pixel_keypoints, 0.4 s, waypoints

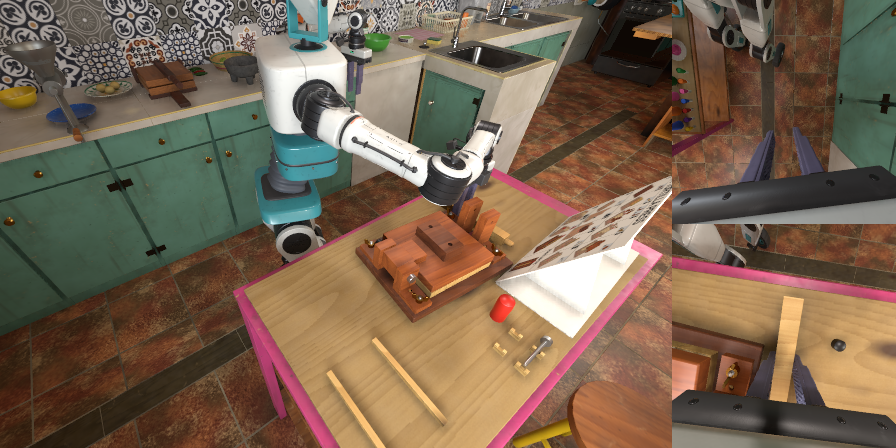R 392 -45 1009, -1 74 68, 81 -39 44, 29. L 78 -577 1370, -1 74 68, -71 -48 51, 34. Base. Camera 678, 1 -73 -68

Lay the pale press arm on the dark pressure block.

R633428495618479498626472494 L519254500 B500500500
